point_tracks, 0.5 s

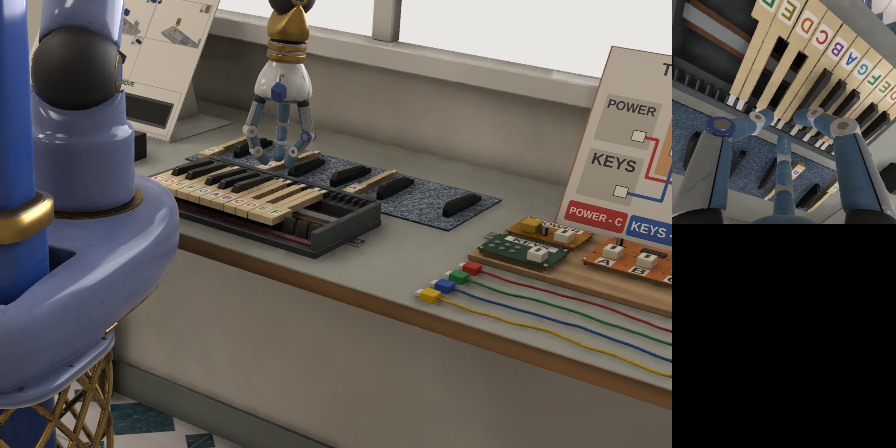R -90 -107 1748, -10 95 28, -84 -23 49, 28, tips 0 -22 146, 18 11 146, -20 12 147. Base. Camera 611, 5 -93 -35
0: (283.5, 78.4, 1.714)
1: (289.7, 157.7, 1.736)
2: (264.5, 151.5, 1.759)
3: (0.000, -0.022, 0.146)
4: (0.018, 0.011, 0.146)
5: (-0.020, 0.012, 0.147)
base: (0.000, 0.000, 0.000)

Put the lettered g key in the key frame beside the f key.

0: (258.8, 60.3, 1.820)
1: (266.4, 134.8, 1.847)
2: (242.8, 129.2, 1.870)
4: (0.019, 0.011, 0.146)
